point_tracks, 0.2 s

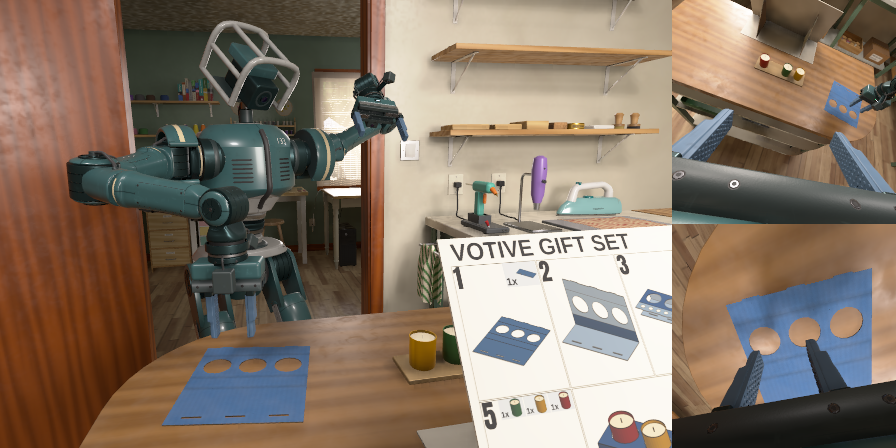R -173 177 682, 2 98 17, 100 -2 1, 49. L 121 -233 1037, 16 78 -60, -95 -4 -30, 110. Base. Camera 362, -1 -98 -18
0: (227.4, 259.0, 0.661)
1: (211.8, 328.4, 0.681)
2: (252.8, 327.3, 0.682)
10: (372.4, 104.1, 1.110)
11: (358.6, 129.6, 1.018)
12: (405.1, 135.2, 1.057)
base: (0.000, 0.000, 0.000)

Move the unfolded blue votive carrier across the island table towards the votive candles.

0: (229.4, 276.8, 0.665)
1: (213.0, 345.1, 0.685)
2: (253.7, 344.5, 0.686)
10: (372.5, 104.1, 1.109)
11: (358.7, 129.7, 1.018)
12: (405.1, 135.2, 1.057)
